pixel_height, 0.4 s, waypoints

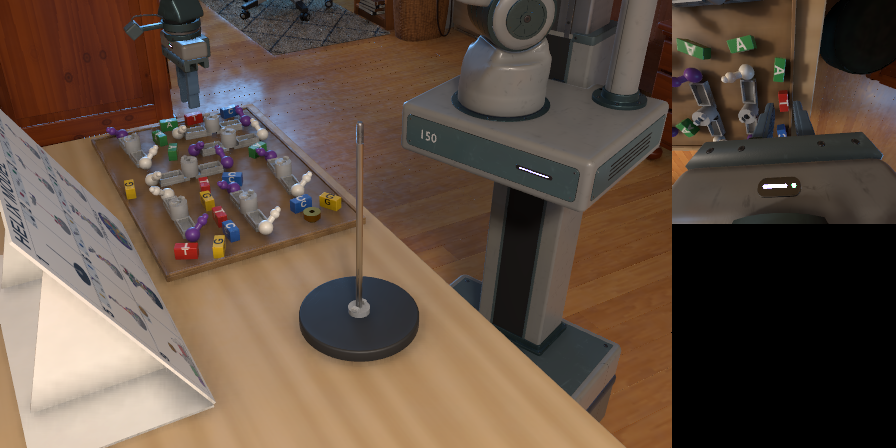R -283 539 1298, -1 100 0, -54 0 84, 26. Camera 598, -1 54 84, 100 1 0

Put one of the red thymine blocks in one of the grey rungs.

R191111030500501500500
